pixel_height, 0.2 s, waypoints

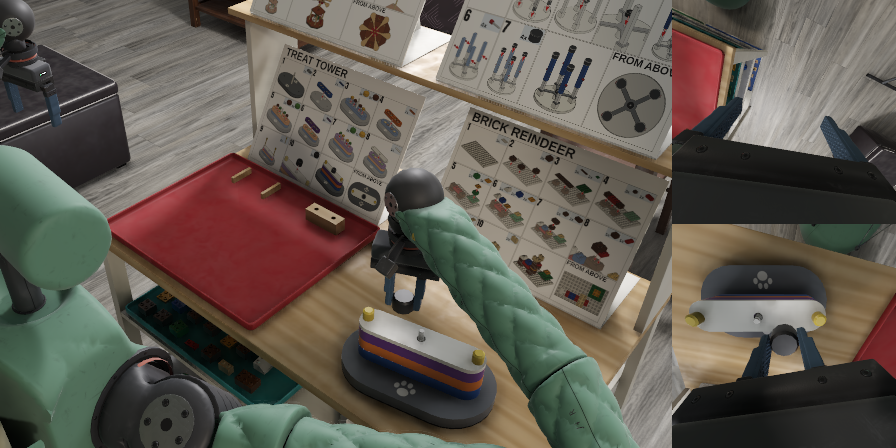R 120 829 879, -1 100 0, -96 -1 28, 36. L -640 763 1384, 0 100 0, -86 0 52, 110. Camera 989, 1 61 79, 100 -1 0

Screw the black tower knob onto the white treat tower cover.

R419313153499489499489 L035112227500500500500
